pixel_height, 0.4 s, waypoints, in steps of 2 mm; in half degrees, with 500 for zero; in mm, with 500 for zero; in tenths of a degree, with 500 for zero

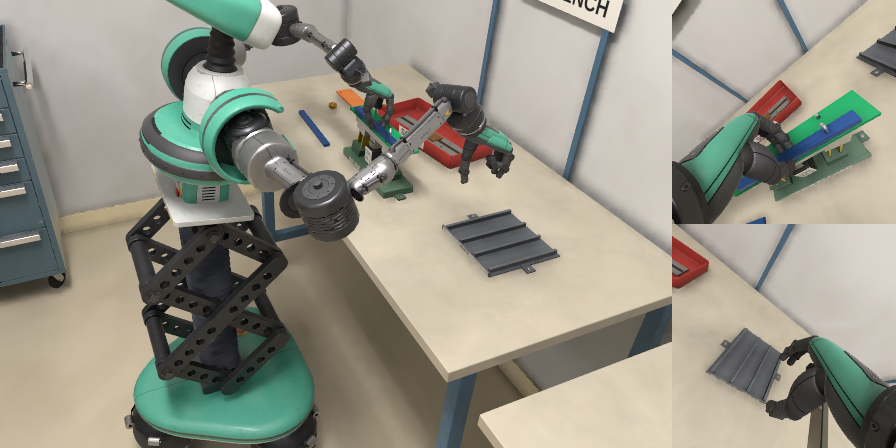R 325 676 1135, 1 100 0, 92 -1 40, 66, tips 15 6 124, 24 87 126, 6 87 126, -10 40 66, -21 39 60. L 127 738 1486, 0 100 0, -91 0 -42, 14, tips 15 -31 125, 24 -60 126, 6 -60 125, -10 -43 56, -22 -42 51. Base. Camera 1750, 1 58 81, 100 -2 0

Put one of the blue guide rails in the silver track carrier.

R480173537500500500501t500499500i500500500m500500500r500500499l500500500 L376122506500500500507t500504500i500496500m500496500r500500500l500500500 B500500500
